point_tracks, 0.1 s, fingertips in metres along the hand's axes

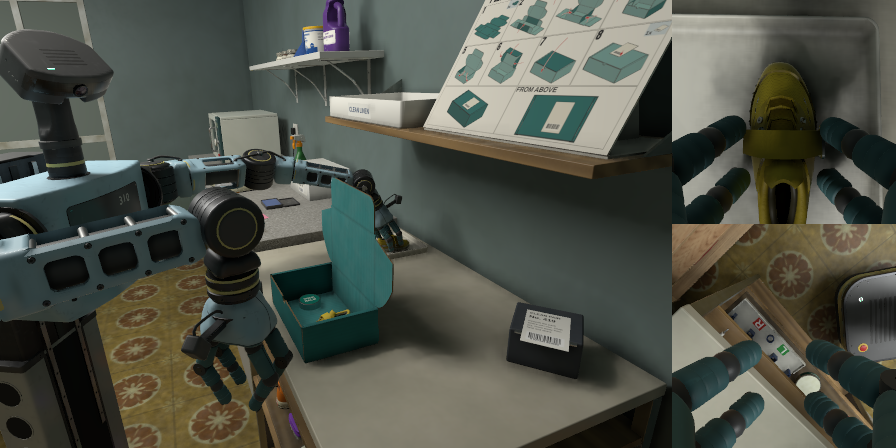R -112 205 531, 4 94 33, -95 -7 30, 25, tips 19 -21 131, 19 21 131, -19 21 131, -19 -21 131. L 174 55 1332, 43 80 43, 35 29 -89, 43, tips 18 29 131, 19 -30 131, -19 -30 131, -19 30 131. Base. Camera 1403, -4 -94 -33
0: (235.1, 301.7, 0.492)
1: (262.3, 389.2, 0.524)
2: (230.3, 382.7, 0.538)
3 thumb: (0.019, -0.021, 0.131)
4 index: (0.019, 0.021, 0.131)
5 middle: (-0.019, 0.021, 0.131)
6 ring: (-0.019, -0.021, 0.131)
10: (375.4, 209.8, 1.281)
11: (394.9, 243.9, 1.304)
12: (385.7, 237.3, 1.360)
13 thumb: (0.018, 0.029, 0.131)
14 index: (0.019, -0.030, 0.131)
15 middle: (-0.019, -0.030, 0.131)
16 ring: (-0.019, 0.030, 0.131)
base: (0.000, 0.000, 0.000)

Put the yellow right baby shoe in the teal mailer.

0: (235.1, 301.6, 0.492)
1: (262.4, 389.1, 0.524)
2: (230.2, 382.6, 0.538)
10: (375.3, 209.9, 1.281)
11: (394.8, 244.0, 1.304)
12: (385.6, 237.4, 1.360)
13 thumb: (0.018, 0.030, 0.131)
15 middle: (-0.019, -0.025, 0.131)
16 ring: (-0.019, 0.024, 0.131)
